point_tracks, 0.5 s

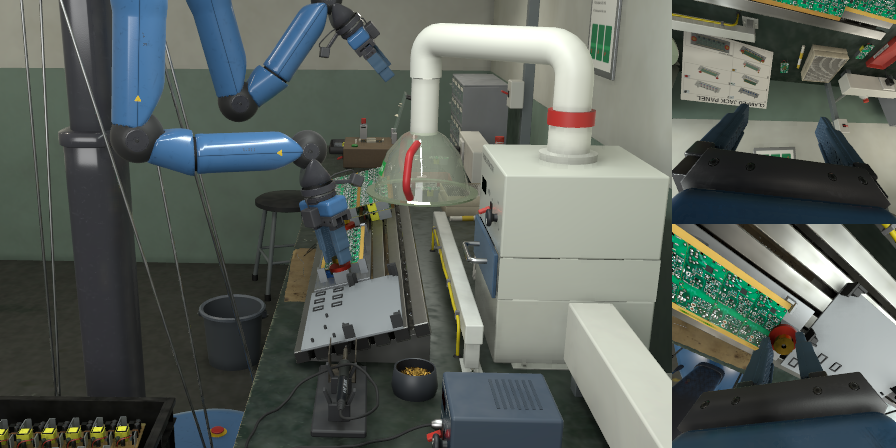R 2 64 1594, 26 93 25, 64 3 -77, 33. L 121 -380 1951, 64 68 34, -2 -43 90, 94. Base. Camera 608, 0 -96 -28
0: (320.6, 198.8, 1.564)
1: (327.9, 254.3, 1.614)
2: (344.8, 256.0, 1.573)
10: (353.4, 30.7, 1.909)
11: (382.7, 62.5, 2.002)
12: (386.4, 74.4, 1.899)
base: (0.000, 0.000, 0.000)

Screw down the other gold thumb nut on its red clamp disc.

0: (321.9, 199.0, 1.564)
1: (325.2, 259.1, 1.592)
2: (350.2, 251.1, 1.598)
